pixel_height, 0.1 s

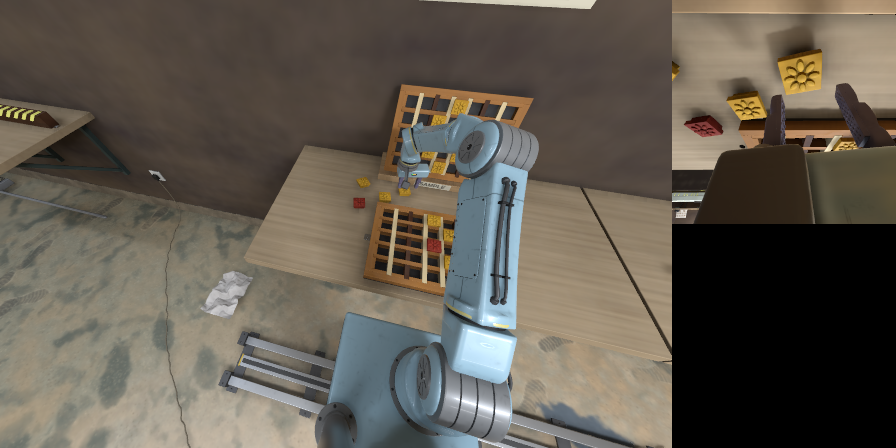R 250 604 623, 1 100 0, 100 -1 -2, 51. Base. Camera 657, 0 81 59, 100 0 0

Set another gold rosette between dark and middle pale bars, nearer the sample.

R400183051500500500500 B500500500
